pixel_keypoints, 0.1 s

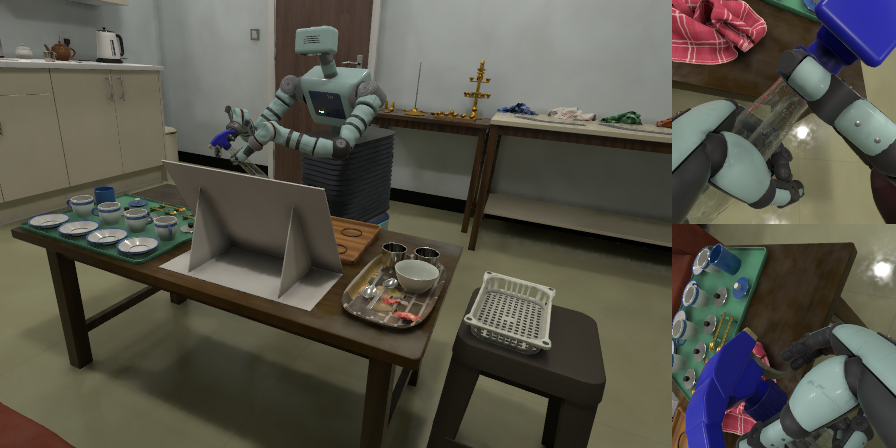R -436 -303 1614, 31 53 -79, -75 64 14, 75, tips 13 -4 105, 18 83 105, 3 83 105. L -430 -263 1673, -77 17 62, 23 -83 51, 0, tips 6 -25 104, 15 -25 80, 5 -26 65. Base. Camera 497, 6 -93 -36

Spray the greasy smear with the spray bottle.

R386370494397375494382396493t500500500i500500500m500500500 L412390500394400500392405500t501496500i499502497m500500495 B500500500
